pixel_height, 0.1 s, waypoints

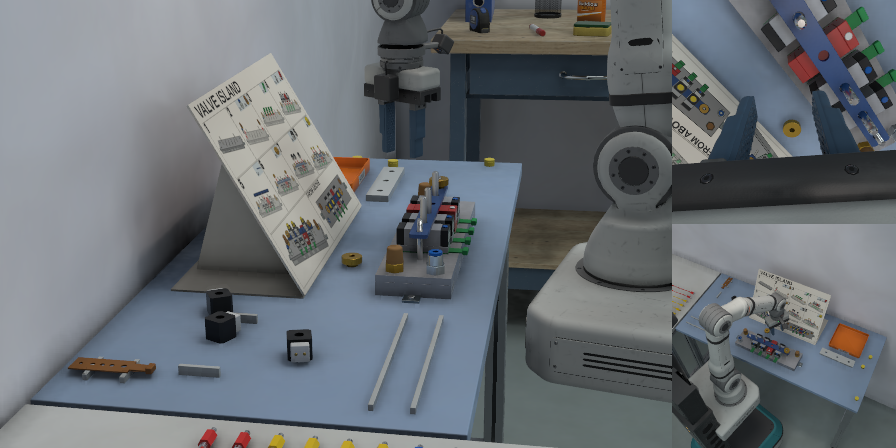R 91 409 1635, 1 100 0, 72 0 -70, 44. Camera 566, -1 31 95, 100 2 0

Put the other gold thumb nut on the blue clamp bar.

R395149155500476500500
